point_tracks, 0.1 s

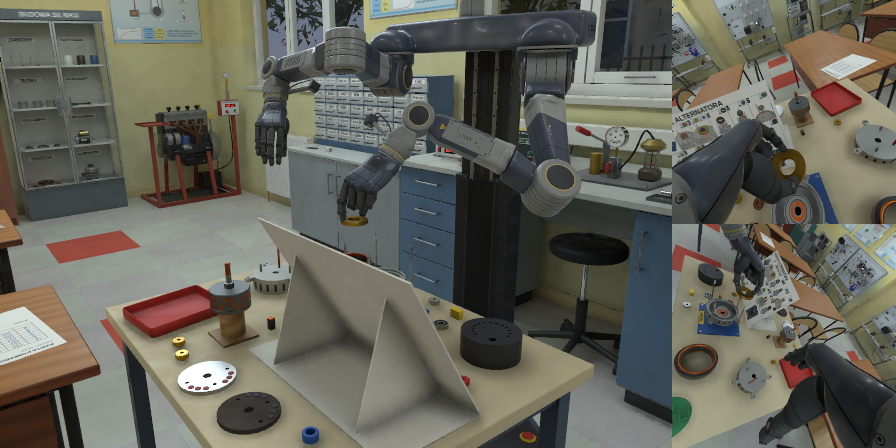R -144 -175 1431, 3 96 28, -8 28 -96, 96, tips 15 -12 123, 21 106 124, 4 106 125, -13 107 122, -28 104 102. L 39 -23 1187, -18 86 48, 73 -20 65, 25, tips 15 -20 124, 16 -76 126, 7 -45 62, -10 -43 56, -22 -42 51. Base. Camera 1360, -3 -96 -28
0: (276.5, 107.8, 1.398)
1: (282.8, 151.7, 1.486)
2: (275.1, 159.0, 1.375)
3: (0.015, -0.012, 0.123)
4: (0.021, 0.106, 0.124)
5: (0.004, 0.106, 0.125)
6: (-0.013, 0.107, 0.122)
7: (-0.028, 0.104, 0.102)
10: (364.7, 160.8, 1.130)
11: (360.5, 210.1, 1.202)
12: (345.4, 214.1, 1.173)
13: (0.015, -0.020, 0.124)
14: (0.016, -0.076, 0.126)
15: (0.007, -0.045, 0.062)
16: (-0.010, -0.043, 0.056)
17: (-0.022, -0.042, 0.051)
base: (0.000, 0.000, 0.000)

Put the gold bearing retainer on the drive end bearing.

0: (276.6, 107.8, 1.397)
1: (282.9, 151.7, 1.486)
2: (275.1, 159.0, 1.375)
10: (382.3, 167.4, 1.131)
11: (376.3, 216.6, 1.200)
12: (365.7, 219.2, 1.183)
13: (0.017, -0.037, 0.121)
14: (0.017, -0.060, 0.122)
16: (-0.010, -0.044, 0.056)
17: (-0.021, -0.041, 0.051)
